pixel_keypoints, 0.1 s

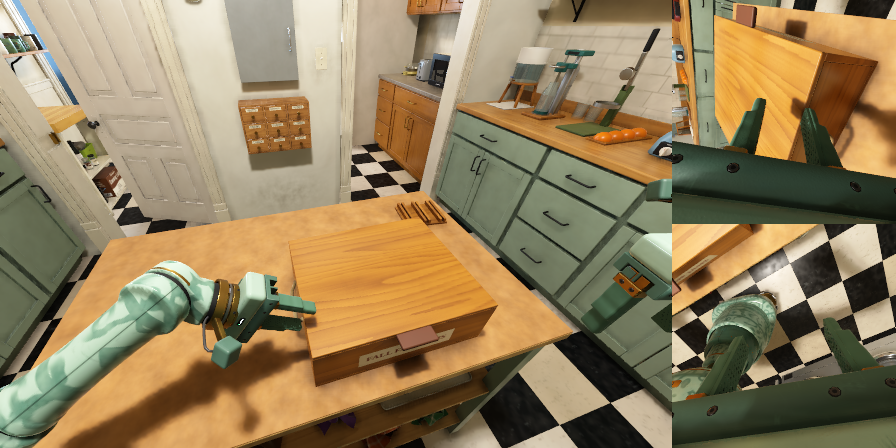R 358 116 307, 0 78 62, 100 -1 1, 80. L -60 160 444, 78 32 54, -56 73 39, 38. Base. Head 0 38. Camera 550, 0 -79 -62

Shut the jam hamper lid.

R874534500 L380617476442651486463612472 B500500500 E501500
